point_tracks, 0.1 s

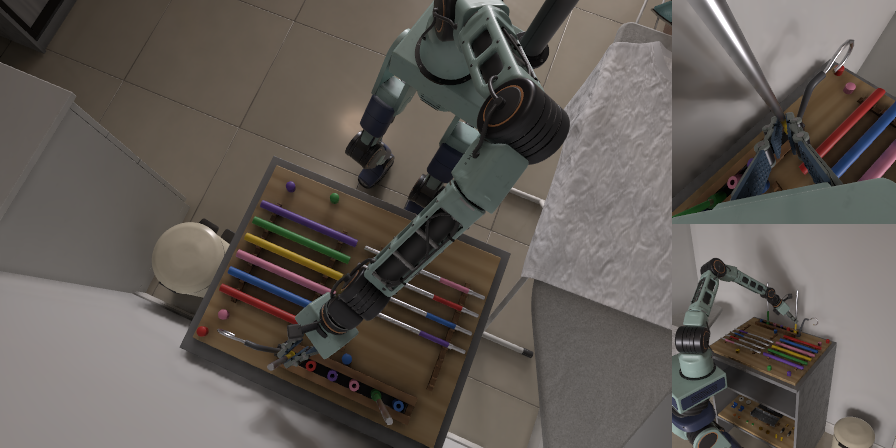R -95 270 937, -51 55 66, -60 -78 19, 10. Base. Camera 1100, -1 -22 -97
0: (317.1, 331.1, 0.858)
1: (292.9, 360.4, 0.934)
2: (284.5, 348.2, 0.940)
base: (0.000, 0.000, 0.000)

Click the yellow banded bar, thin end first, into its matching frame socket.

0: (316.8, 331.2, 0.856)
1: (291.5, 358.4, 0.933)
2: (285.8, 350.3, 0.937)
